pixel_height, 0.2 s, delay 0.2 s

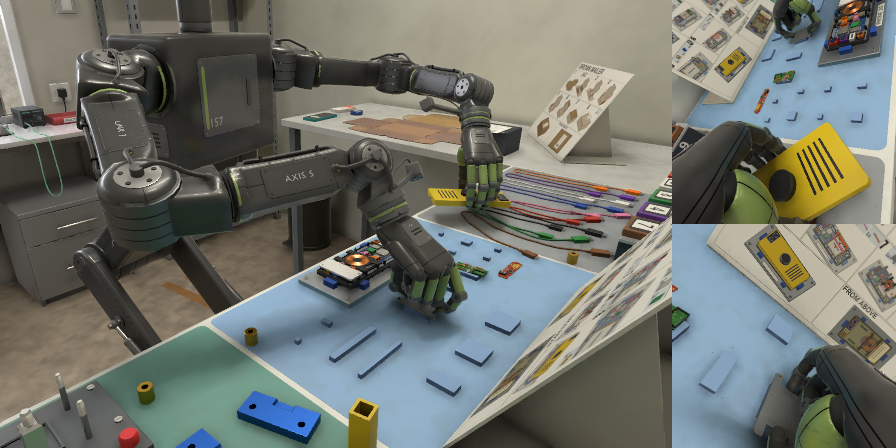R 130 385 582, 0 100 0, 74 0 -67, 24, tips 17 20 107, 17 73 108, 7 44 66, -10 42 59, -21 40 53. L 276 335 927, -3 100 0, -2 0 100, 67, tips 14 -8 125, 21 -90 125, 4 -91 125, -13 -91 122, -27 -85 109. Base. Camera 388, 0 40 92, 100 -1 0

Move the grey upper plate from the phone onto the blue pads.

R422307002500500500503t499497500i500503500m500500501r500499500l501500500 L466193053500500500485t506439476i499538494m500521497r500509500l500500500 B500500500
